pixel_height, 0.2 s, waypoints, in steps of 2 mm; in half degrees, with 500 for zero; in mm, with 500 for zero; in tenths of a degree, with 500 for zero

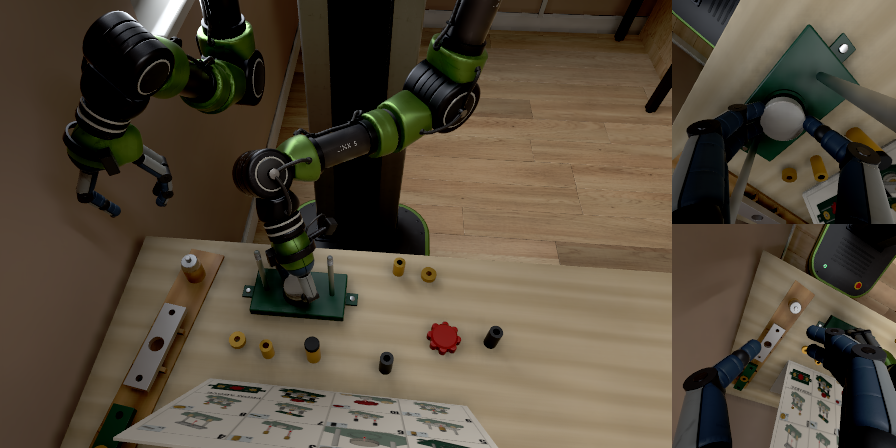R -310 546 453, -1 100 0, 91 1 42, 50, tips 0 -34 145, 12 33 147, -12 33 147. L -83 745 420, 0 100 1, 52 1 -86, 40, tips 0 29 145, 12 -28 147, -12 -29 147. Base. Camera 1542, -2 80 59, 100 2 0

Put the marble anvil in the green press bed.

R135199498500500500501t500500500i500499500m500499500 L298284398501500499485t500484496i500513497m500514496
